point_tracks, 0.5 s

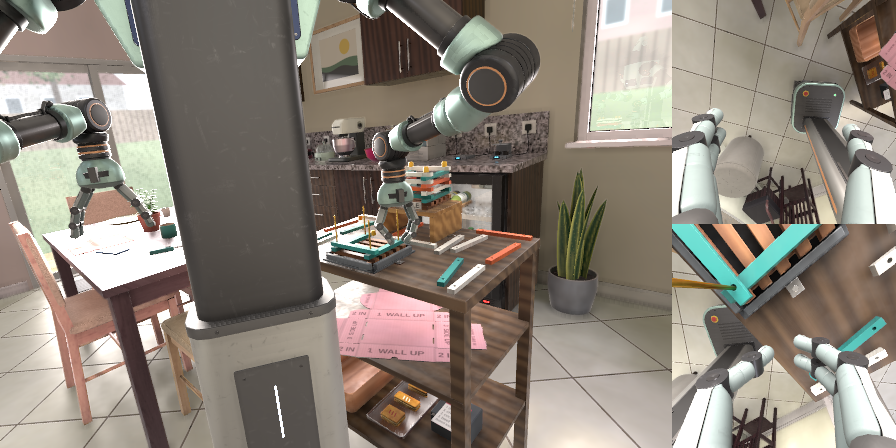R 160 36 931, 11 96 25, 97 -16 16, 21, tips 0 -20 145, 12 19 147, -12 18 146. L -496 3 810, 9 96 25, 97 -15 21, 126, tips 0 75 145, 12 -74 147, -12 -74 147. Base. Camera 385, -9 -96 -26
0: (393.8, 191.0, 0.901)
1: (389.7, 238.3, 0.928)
2: (404.9, 235.7, 0.934)
3: (0.000, -0.020, 0.145)
4: (0.012, 0.019, 0.147)
5: (-0.012, 0.018, 0.146)
10: (98.6, 170.8, 0.780)
11: (147.8, 219.7, 0.826)
12: (76.0, 229.6, 0.795)
13: (0.000, 0.075, 0.145)
14: (0.012, -0.074, 0.147)
15: (-0.012, -0.074, 0.147)
base: (0.000, 0.000, 0.000)

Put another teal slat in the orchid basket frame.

0: (430.1, 196.1, 0.878)
1: (423.5, 243.1, 0.915)
2: (440.7, 243.1, 0.902)
4: (0.012, 0.019, 0.146)
5: (-0.012, 0.019, 0.146)
10: (98.8, 170.8, 0.780)
11: (147.8, 219.7, 0.826)
12: (76.1, 229.6, 0.795)
